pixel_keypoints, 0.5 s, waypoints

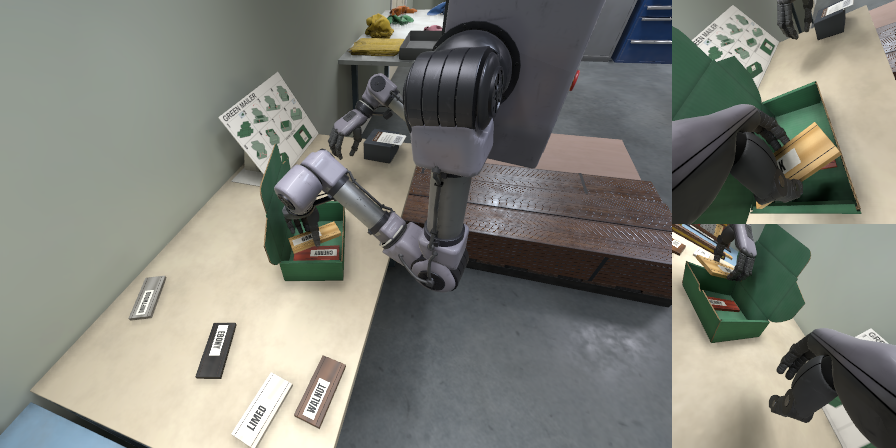R 33 -235 1094, -8 77 63, -88 24 -41, 31, tips 14 24 124, 23 70 125, 5 70 125, -13 71 121, -33 70 110. L -58 25 845, 18 78 60, 30 54 -79, 51, tips 15 -13 124, 23 -78 126, 5 -78 126, -13 -77 121, -33 -71 109. Base. Camera 714, -7 -72 -68

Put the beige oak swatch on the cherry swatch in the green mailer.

R513342500514392498503396502t500500500i500500500m500499500r500499500l500499500 L471459536475522556478500535t502475496i499513498m500509498r500503500l500500500 B500500500
